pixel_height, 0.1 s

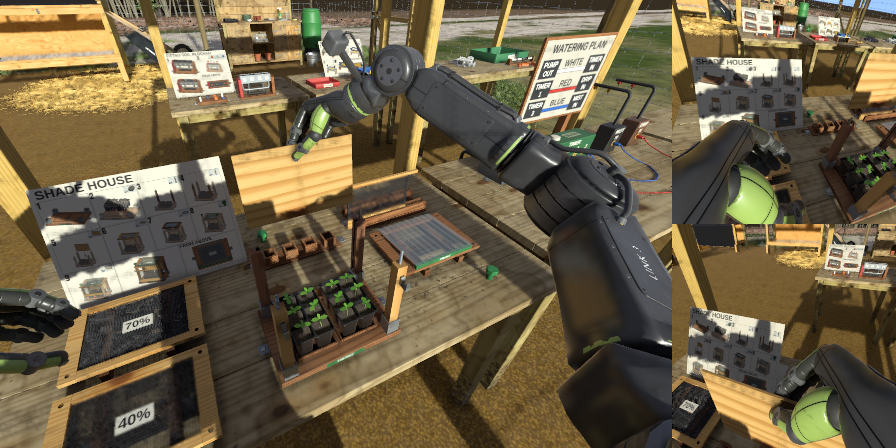R -75 237 531, -55 80 -26, -47 -4 88, 0, tips 16 38 124, 21 53 126, 5 51 125, -13 50 121, -28 48 109. L -316 314 202, 62 72 31, 43 1 -90, 42, tips 15 -18 124, 21 -75 126, 3 -76 125, -13 -76 122, -28 -78 110. Base. Head -25 37. Camera 624, 0 61 80, 100 0 0

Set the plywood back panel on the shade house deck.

R303156390503495503500t500518493i500491496m500495497r500500500l500500500 L058334310500500500499t500500500m500500500r500500500l500500500 B500500500
